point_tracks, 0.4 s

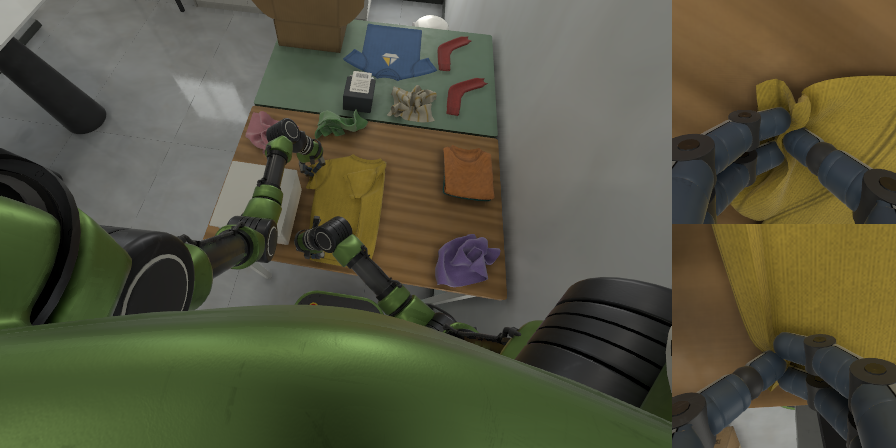R -77 96 877, 0 36 93, 99 14 -5, 0, tips 0 -7 145, 12 3 146, -12 3 146. L -88 -201 990, -1 36 93, 97 -24 10, 0, tips 0 8 146, 12 -5 147, -12 -6 147. Base. Camera 871, 0 -36 -93
0: (308.6, 241.2, 0.765)
1: (308.9, 251.2, 0.878)
2: (314.8, 252.1, 0.877)
3: (0.000, -0.007, 0.145)
4: (0.012, 0.003, 0.146)
5: (-0.012, 0.003, 0.146)
10: (308.7, 150.0, 0.878)
11: (314.1, 169.1, 0.991)
12: (308.9, 170.3, 0.989)
13: (0.000, 0.008, 0.146)
14: (0.012, -0.005, 0.147)
15: (-0.012, -0.006, 0.147)
base: (0.000, 0.000, 0.000)

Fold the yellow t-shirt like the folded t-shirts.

0: (308.8, 241.0, 0.765)
1: (309.1, 251.2, 0.877)
2: (315.0, 252.1, 0.876)
3: (0.000, 0.024, 0.124)
4: (0.012, -0.022, 0.132)
5: (-0.012, -0.022, 0.132)
10: (309.4, 149.2, 0.872)
11: (314.7, 168.5, 0.985)
12: (309.5, 169.6, 0.984)
13: (0.000, -0.023, 0.125)
14: (0.012, 0.020, 0.132)
15: (-0.012, 0.021, 0.132)
